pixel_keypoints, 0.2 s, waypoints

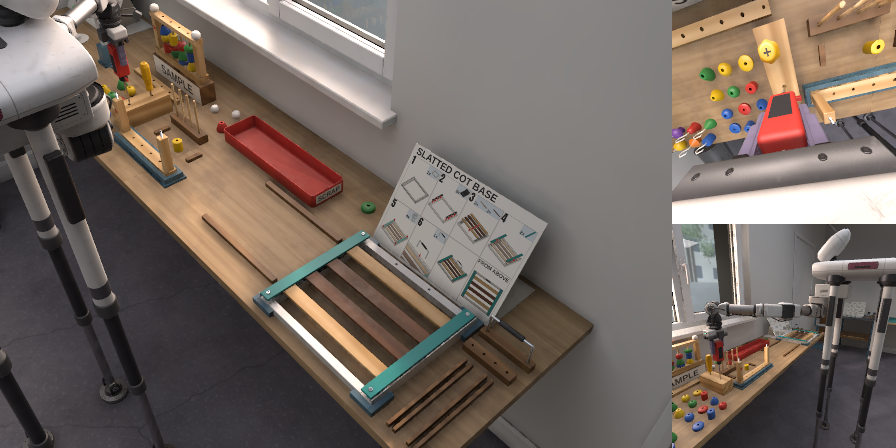R -698 -533 2144, 0 72 69, 64 53 -55, 42. Base. Camera 1310, 0 -73 -68

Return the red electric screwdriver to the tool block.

R276204502281251501289260503 B500500500
